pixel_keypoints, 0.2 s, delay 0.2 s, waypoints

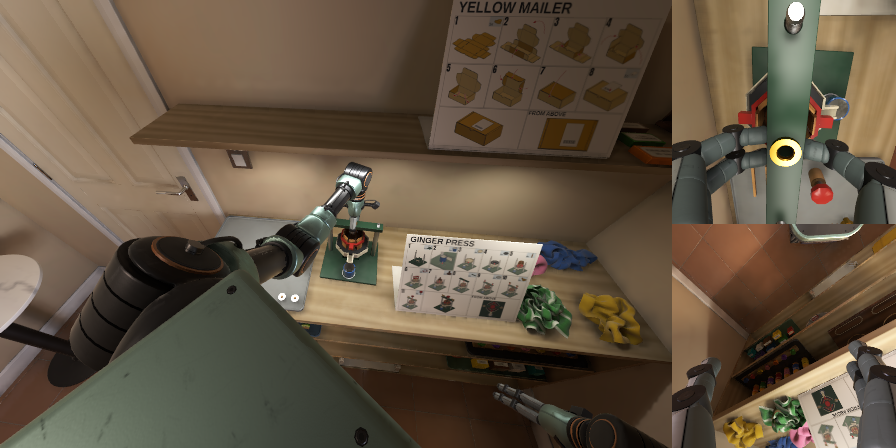R 446 435 508, 17 51 85, -75 -49 44, 126, tips 0 -75 146, 12 74 147, -12 74 147. L 67 7 879, 0 67 74, -16 74 -66, 26, tips 0 23 129, 12 -20 130, -12 -20 130. Base. Head 41 48. Camera 1705, 0 -67 -74

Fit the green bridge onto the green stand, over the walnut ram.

R736811500 L518469505516508510517499499t500485492i500513494m500512494 B500500500 E499500
